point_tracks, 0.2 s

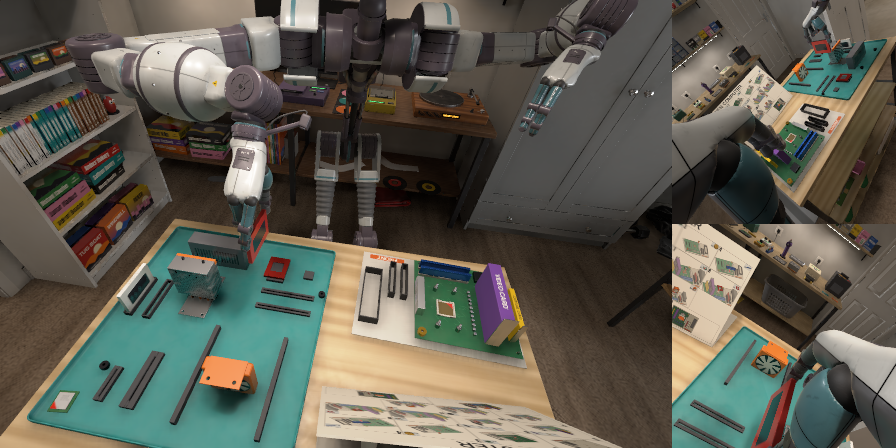R -167 1 651, -7 74 67, -17 65 -74, 65, tips 22 0 153, 21 114 155, 9 56 79. L 516 -273 811, -7 74 67, 62 -50 61, 119, tips 21 12 152, 34 -127 155, 9 -129 155. Base. Camera 694, 7 -74 -67
0: (247.6, 174.8, 0.571)
1: (261.3, 210.9, 0.683)
2: (246.4, 237.7, 0.620)
3: (0.022, 0.000, 0.153)
4: (0.021, 0.114, 0.155)
5: (0.009, 0.056, 0.079)
10: (561.1, 67.1, 0.730)
11: (541.6, 109.6, 0.853)
12: (528.9, 125.3, 0.769)
13: (0.021, 0.012, 0.152)
14: (0.034, -0.127, 0.155)
15: (0.009, -0.129, 0.155)
base: (0.000, 0.000, 0.000)

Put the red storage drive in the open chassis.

0: (278.5, 174.6, 0.577)
1: (286.0, 212.4, 0.683)
2: (276.1, 234.3, 0.632)
3: (0.022, 0.023, 0.154)
4: (0.023, 0.091, 0.155)
5: (0.009, 0.055, 0.079)
10: (561.4, 66.9, 0.730)
11: (541.8, 109.5, 0.853)
12: (529.1, 125.1, 0.768)
13: (0.022, 0.012, 0.153)
14: (0.034, -0.128, 0.155)
